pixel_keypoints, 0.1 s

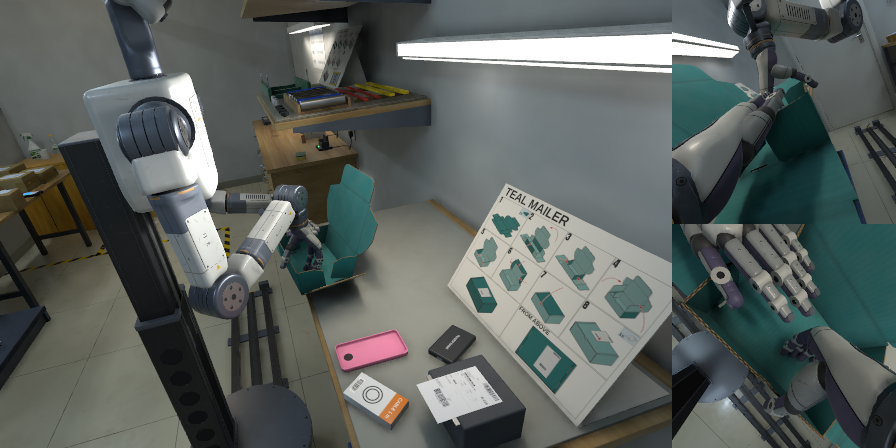R -115 124 1093, -33 93 15, 76 17 63, 71, tips 14 1 125, 21 85 126, 4 90 124, -13 91 121, -28 92 108. L -119 87 1224, 21 95 -21, -31 27 91, 30, tips 55 -104 75, 27 -143 97, 4 -154 102, -19 -146 97, -35 -127 80. Base. Camera 1540, -11 -89 -45

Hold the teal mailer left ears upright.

R475509505447562500475567505t501503501i500511499m500506501r500500500l500501500 L459490508461544509466539503t501500499i500500500m500500500r500500500l493512513 B500500500
